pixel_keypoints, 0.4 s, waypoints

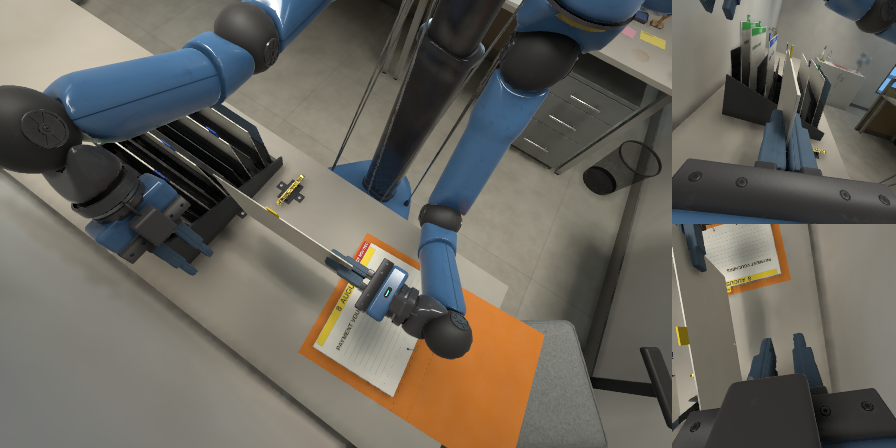R -206 48 435, 32 59 74, -54 76 -37, 22. L -3 65 537, -83 -52 22, 56 -79 25, 6. Base. Camera 760, 11 -37 -92

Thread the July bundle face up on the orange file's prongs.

R296475535372533529353566531 L523676454467609471461624471 B500500500
